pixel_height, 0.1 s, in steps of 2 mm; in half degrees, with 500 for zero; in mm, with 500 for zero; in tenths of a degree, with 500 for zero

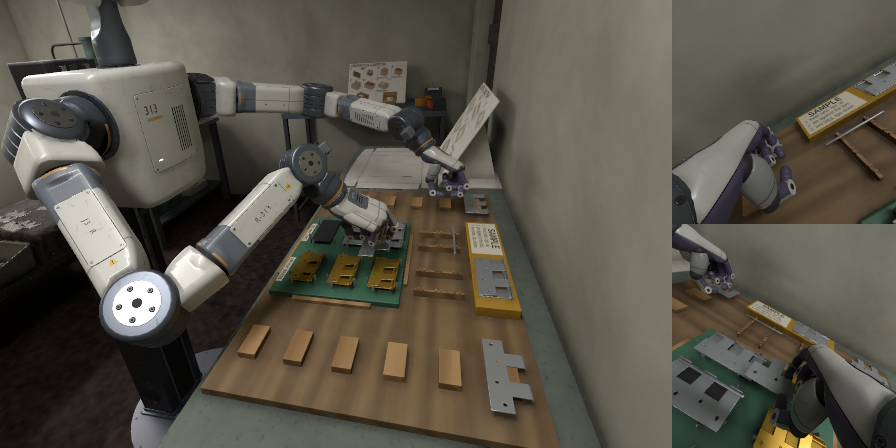R 48 377 663, 8 96 25, 98 -3 -18, 13, tips 17 28 106, 17 67 108, 6 45 63, -10 42 56, -22 42 51. L 260 388 873, 0 97 -25, -95 7 30, 4, tips 18 -33 107, 18 -61 108, 7 -43 74, -10 -40 66, -21 -39 60. Base. Camera 1296, -3 45 89, 100 6 0

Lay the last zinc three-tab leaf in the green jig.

R361228460501500499487t500508497i501493497m500499500r500500500l501500500 L460194454500499500501t500500500i500500500m500500500r500500500l500500499 B500500500
